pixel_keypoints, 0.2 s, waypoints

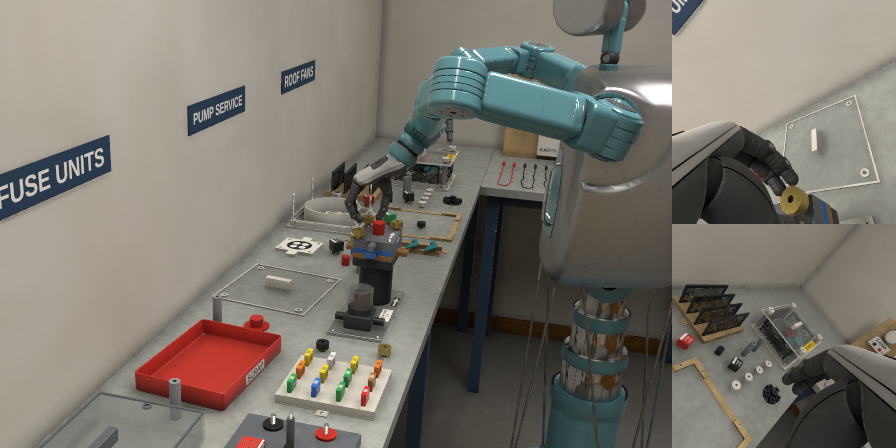R 300 -246 2118, -4 95 32, 1 -32 95, 96, tips 15 -12 123, 24 105 124, 6 106 125. L 71 -19 1688, -4 95 32, 98 -2 17, 29, tips 16 -25 124, 24 -69 125, 6 -70 125. Base. Camera 699, 4 -95 -32

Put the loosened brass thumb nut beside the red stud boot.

R613298500612371500607356500i499500500m500500500 L535405500544488493520483507t500500500i500500500m500499500 B500500500
